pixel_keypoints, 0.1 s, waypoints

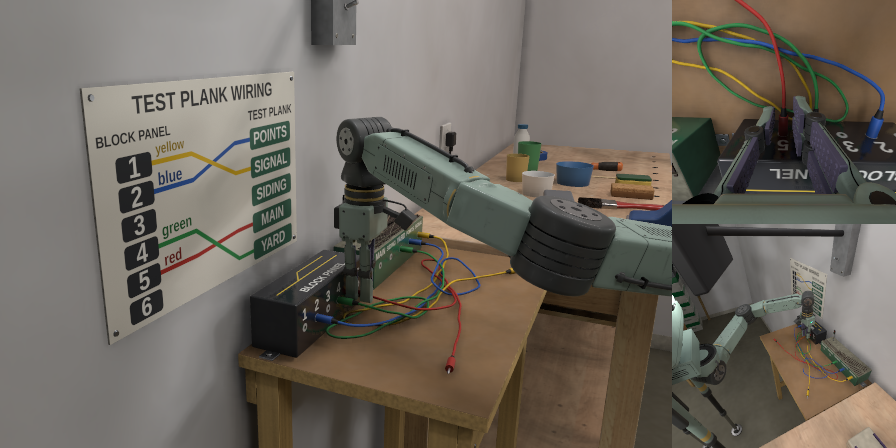R 45 105 1027, 0 96 28, -42 26 -87, 21. Base. Camera 1304, 0 -96 -28

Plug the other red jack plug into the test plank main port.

R527489500531586500521598500 B501500500
